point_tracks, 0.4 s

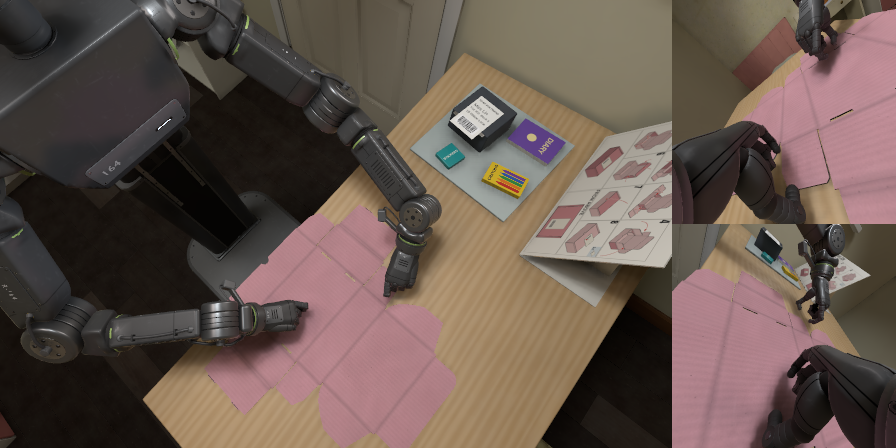R -112 209 858, 8 35 93, 97 -23 0, 29, tips 13 11 91, 13 67 91, 5 37 62, -8 34 55, -18 33 50. L 134 132 870, 4 43 90, 36 -85 39, 28, tips 13 -11 90, 13 -68 91, 5 -37 62, -8 -34 56, -18 -33 50. Base. Camera 1669, -8 -35 -93
0: (275.3, 305.5, 0.745)
1: (277.1, 314.9, 0.858)
2: (297.4, 310.2, 0.858)
3: (0.013, 0.011, 0.091)
4: (0.013, 0.067, 0.091)
5: (0.005, 0.037, 0.062)
6: (-0.008, 0.034, 0.055)
7: (-0.018, 0.033, 0.050)
10: (396.8, 261.5, 0.762)
11: (394.4, 269.6, 0.880)
12: (388.3, 288.0, 0.861)
13: (0.013, -0.011, 0.090)
14: (0.013, -0.068, 0.091)
15: (0.005, -0.037, 0.062)
16: (-0.008, -0.034, 0.056)
17: (-0.018, -0.033, 0.050)
base: (0.000, 0.000, 0.000)

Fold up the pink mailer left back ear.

0: (275.4, 305.8, 0.747)
1: (277.1, 315.1, 0.859)
2: (297.5, 310.4, 0.859)
3: (0.013, 0.010, 0.091)
10: (396.5, 261.1, 0.763)
11: (394.1, 269.2, 0.880)
12: (388.1, 287.6, 0.861)
16: (-0.009, -0.034, 0.056)
